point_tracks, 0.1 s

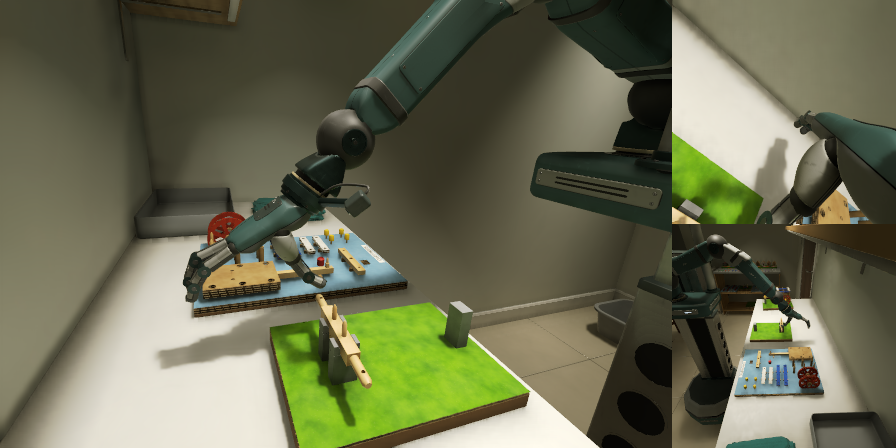R -103 98 450, -5 95 30, -96 4 -28, 96, tips 15 -36 106, 21 129 107, 4 130 108. Base. Camera 326, 5 -95 -30
0: (256.7, 209.5, 0.413)
1: (301.3, 291.6, 0.466)
2: (212.7, 300.1, 0.433)
3: (0.015, -0.036, 0.106)
4: (0.021, 0.129, 0.107)
5: (0.004, 0.130, 0.108)
base: (0.000, 0.000, 0.000)

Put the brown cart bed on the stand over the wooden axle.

0: (256.6, 209.5, 0.414)
1: (301.2, 291.6, 0.466)
2: (212.7, 300.0, 0.434)
4: (0.022, 0.130, 0.107)
base: (0.046, 0.000, 0.007)
